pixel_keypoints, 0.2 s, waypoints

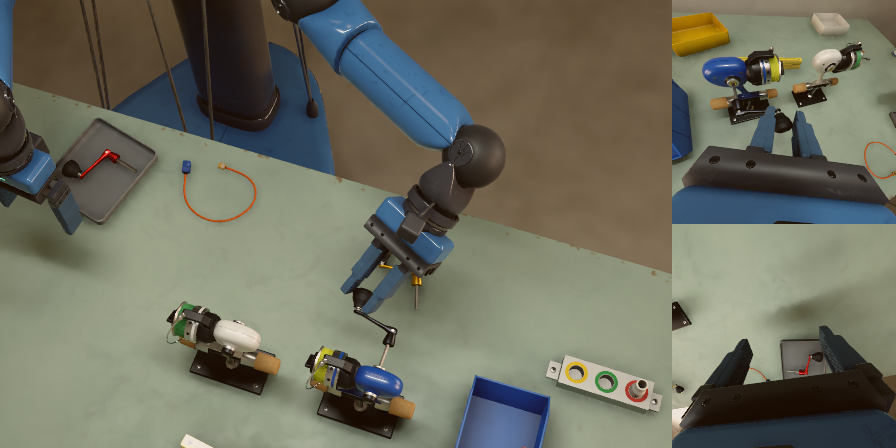R -394 -21 1367, 7 51 86, -89 -36 28, 94. L 34 87 1282, -58 75 32, -70 -66 28, 26. Camera 1343, -4 -43 -90

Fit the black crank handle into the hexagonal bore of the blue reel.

R175399500 L582497500520596497531611503
